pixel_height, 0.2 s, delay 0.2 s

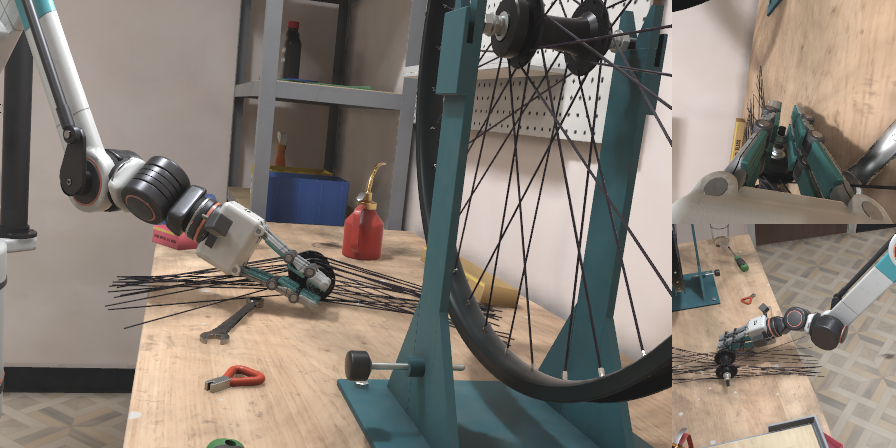R -11 238 951, 89 44 -10, -44 90 -5, 16. Camera 275, 1 15 99, 100 -10 0

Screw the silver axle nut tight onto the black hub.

R314284041492499564484
